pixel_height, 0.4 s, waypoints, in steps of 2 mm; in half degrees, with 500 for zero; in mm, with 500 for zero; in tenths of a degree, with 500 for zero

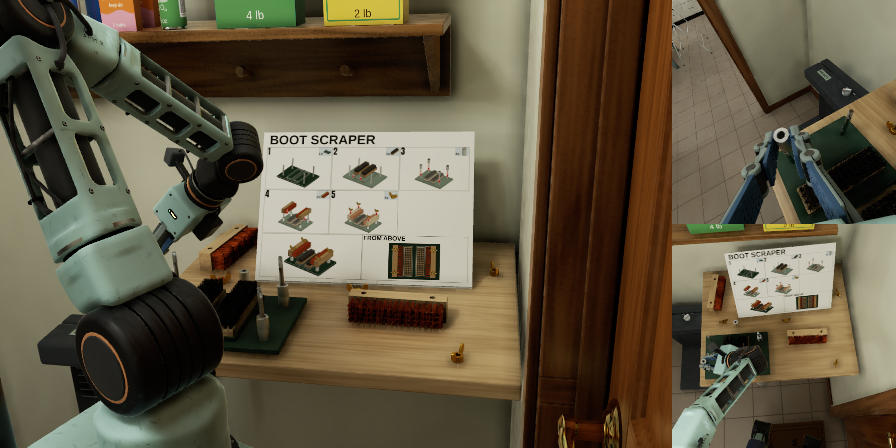R -331 448 1079, -64 69 33, 46 1 89, 18. Base. Camera 1414, -2 35 94, 100 5 0

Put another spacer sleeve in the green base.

R147283460500499499490 B500500500
